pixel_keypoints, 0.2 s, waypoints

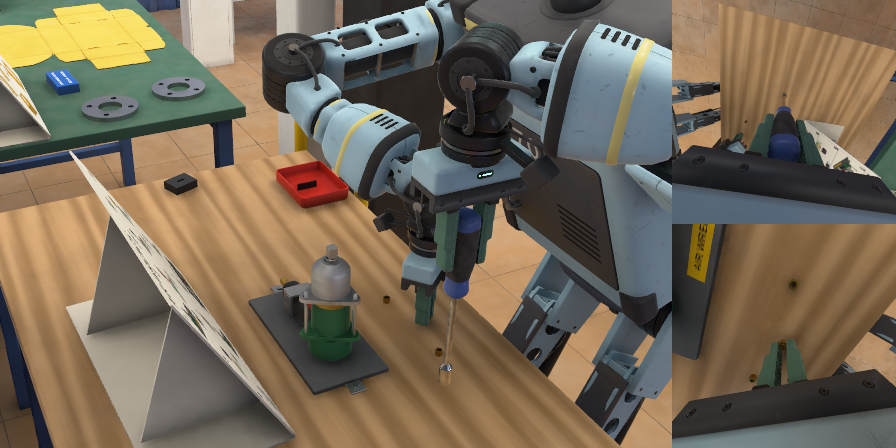R 136 137 1388, -2 86 52, 41 -46 79, 9. L 132 31 954, -3 86 52, -90 20 -39, 29. Base. Camera 849, 2 -86 -51

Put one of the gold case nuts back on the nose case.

R588514481580619485584609480 L635390500616545506631538494
